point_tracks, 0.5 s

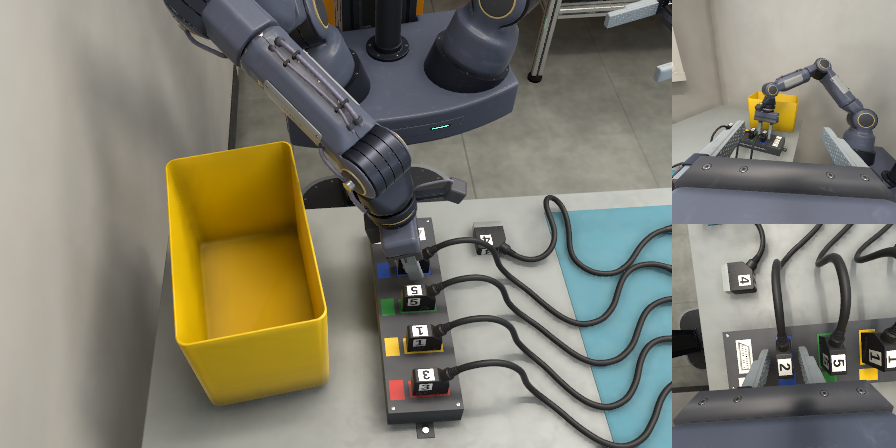R 114 51 995, 30 57 77, 5 79 -61, 41. L 406 -241 898, -95 29 -9, -29 -75 59, 110. Camera 891, -4 -61 -80
0: (393.5, 210.2, 0.903)
1: (409.6, 240.8, 1.013)
2: (414.4, 274.5, 0.976)
10: (718.0, 19.5, 0.909)
11: (611.7, 15.8, 0.936)
12: (665.9, 73.3, 0.859)

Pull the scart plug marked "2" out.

0: (393.6, 212.0, 0.906)
1: (411.2, 253.1, 1.004)
2: (412.8, 264.5, 0.992)
10: (718.0, 19.5, 0.909)
11: (611.6, 15.8, 0.936)
12: (665.8, 73.2, 0.859)
